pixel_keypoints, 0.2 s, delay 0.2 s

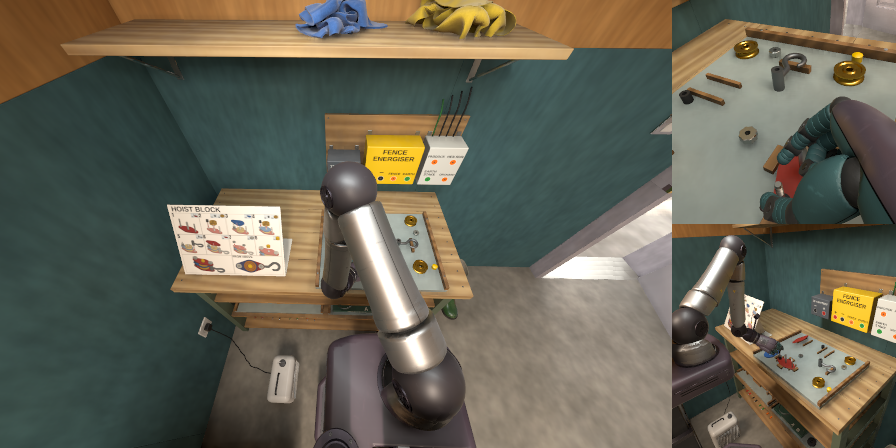R 80 138 870, -11 -4 99, 98 -15 11, 16, tips 15 25 124, 15 68 126, 6 43 74, -10 40 66, -21 39 60. Base. Camera 864, 0 -63 -78

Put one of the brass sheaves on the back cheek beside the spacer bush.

R544561492528550495546549492t500478500i500522500m500500500r500500500l500500500 B500500500
